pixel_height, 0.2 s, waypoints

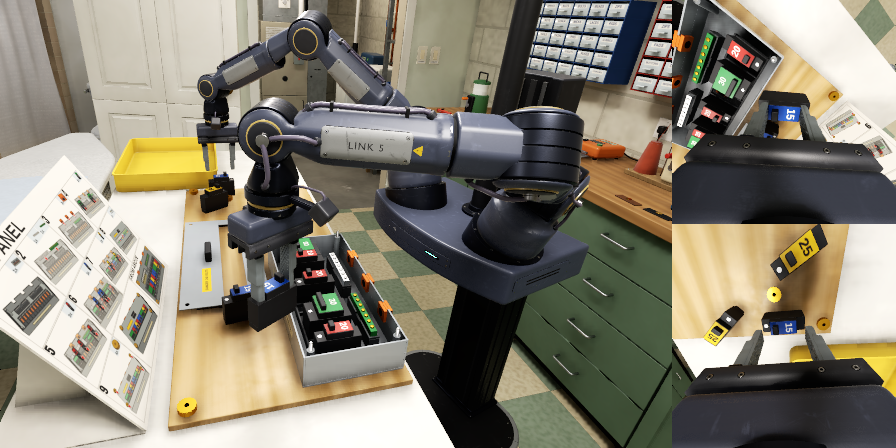R -317 425 1176, 0 100 -1, -95 0 -31, 60. L -71 356 499, 0 100 0, -67 -1 -74, 43. Base. Camera 532, 3 45 89, 100 -6 0

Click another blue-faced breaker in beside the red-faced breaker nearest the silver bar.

R219165106 L281272182501449500490 B500500500
